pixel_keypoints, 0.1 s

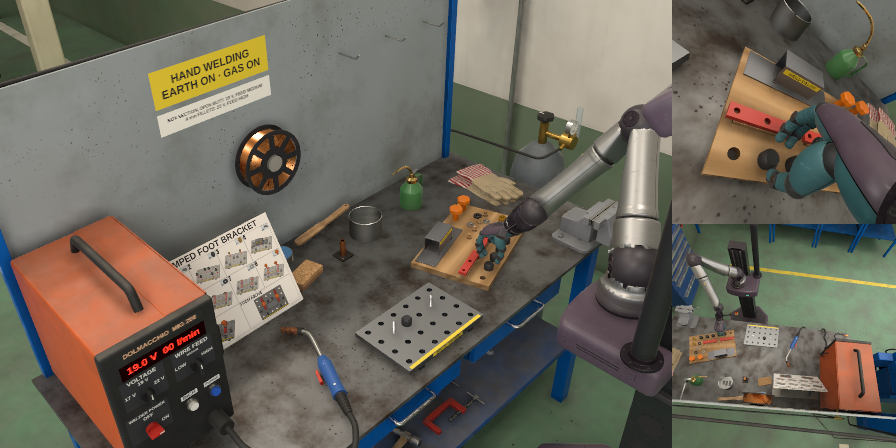R 460 96 2056, 4 82 57, -68 -39 62, 35, tips 15 22 125, 24 71 125, 6 72 126, -10 40 66, -21 39 60. Base. Camera 1332, -5 -82 -57

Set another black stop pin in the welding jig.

R655500502660555502645543502i500500500m500500500r500500500l500500500
